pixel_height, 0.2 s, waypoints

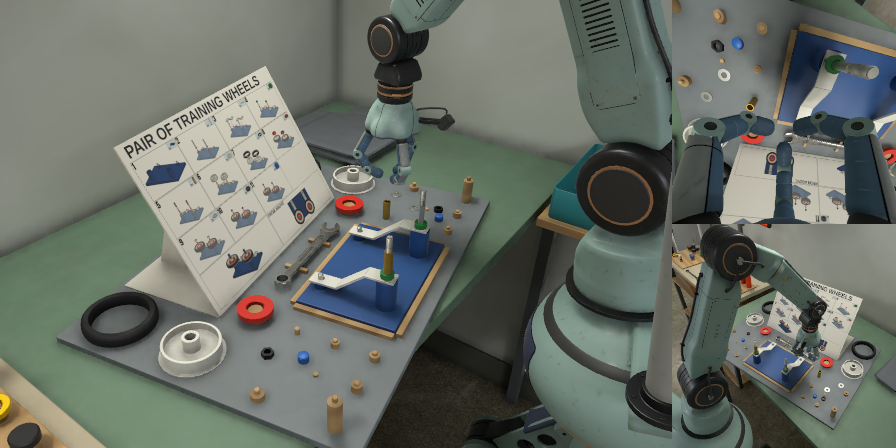R 99 508 968, 0 100 -1, -67 -1 -74, 24, tips 0 -20 133, 17 10 133, -18 10 133. Base. Camera 644, 0 53 85, 100 0 0

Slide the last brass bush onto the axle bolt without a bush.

R389174118501500500501t500500500i499500500m500500500 B500500500
